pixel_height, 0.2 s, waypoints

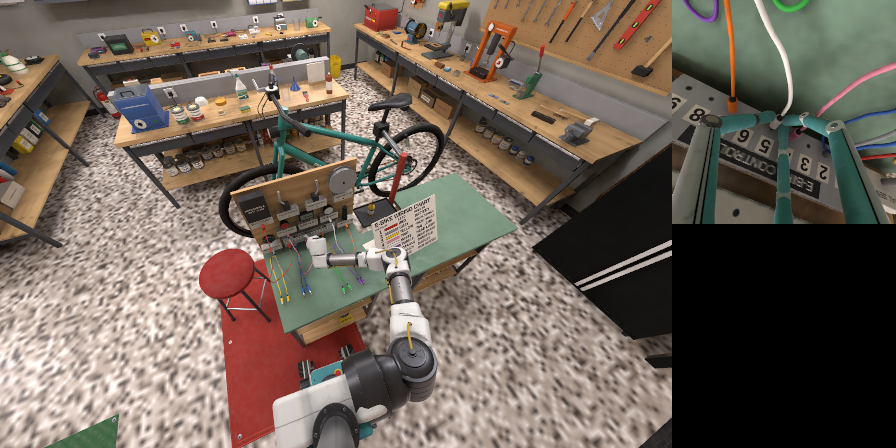R -155 1126 704, -22 79 58, -93 0 -36, 5, tips 0 -19 198, 3 1 199, -5 1 200. Base. Camera 1167, -1 80 59, 100 1 0

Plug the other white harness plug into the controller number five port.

R310239041499500500514t500516495i477488488m523488488 B500500500
